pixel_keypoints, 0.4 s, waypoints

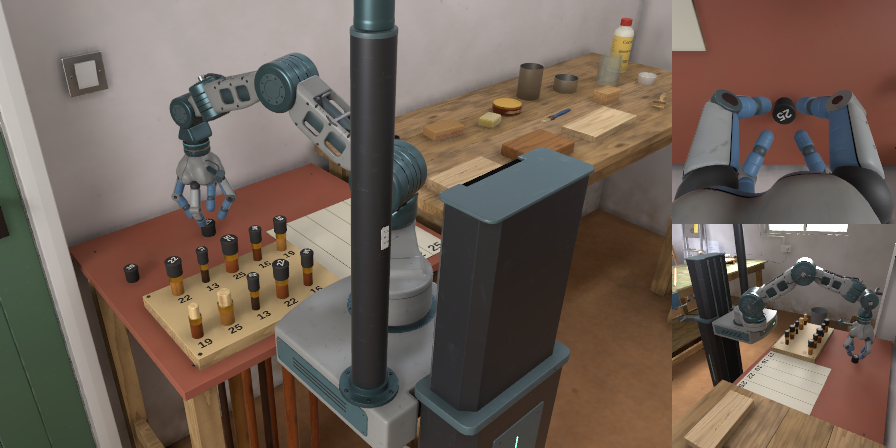R -310 -27 1547, 2 86 51, -99 -4 11, 51, tips 0 -35 157, 35 0 157, 0 35 157, -35 0 157. Base. Camera 827, -2 -86 -51

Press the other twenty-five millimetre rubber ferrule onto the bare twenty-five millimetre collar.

R364416501386484501354483501t500499500i500500500m500500500r500500500 B500500500
